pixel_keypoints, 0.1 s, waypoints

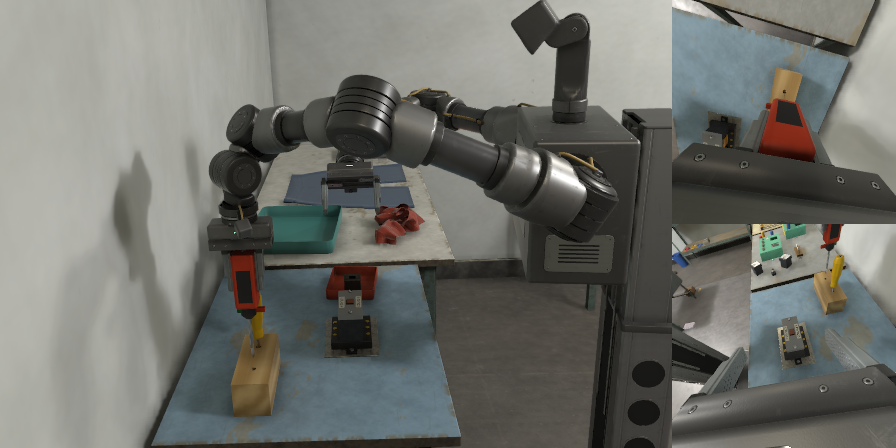R 36 -40 1571, 1 81 -58, -100 4 3, 110. L -165 108 1230, 5 95 31, -100 4 2, 42. Base. Camera 749, -5 -94 -33

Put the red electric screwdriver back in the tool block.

R513415500542472500487475500 L404503502395596502423594502 B500500500
